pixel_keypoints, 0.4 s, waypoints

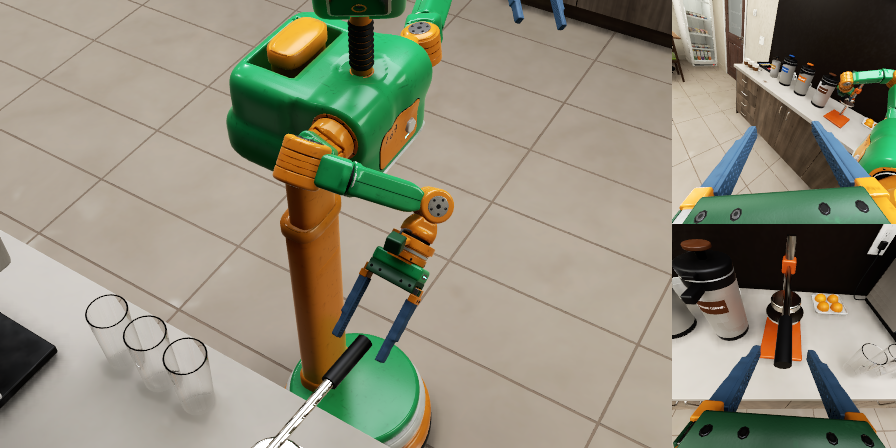R 37 174 1291, -46 89 0, -80 -42 43, 68. L 374 -375 1598, 10 91 -40, -94 -6 -35, 80. Camera 1361, -4 -68 -73

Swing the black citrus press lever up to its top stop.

R555585503523697514512688491 L689128500678188500724199500
